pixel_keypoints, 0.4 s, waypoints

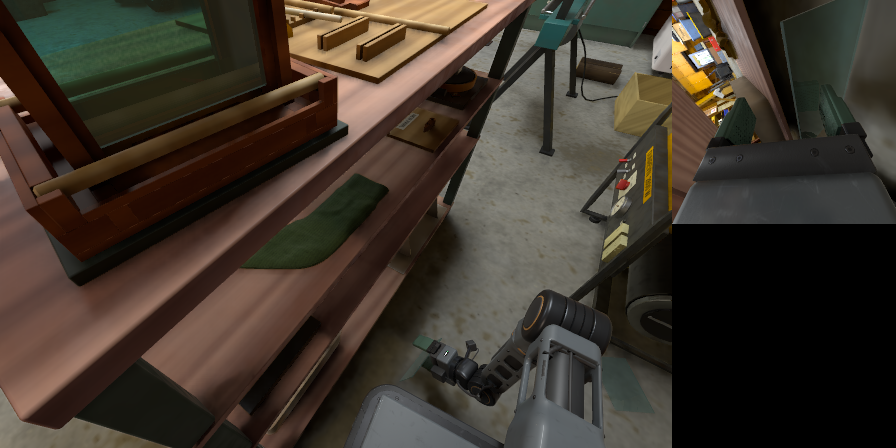R 258 378 903, -61 -10 78, 36 85 39, 80. Base. Head 28 48. Camera 1038, 0 -67 -74

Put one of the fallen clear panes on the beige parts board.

R608690503571666538591706492 B500500500 E500500
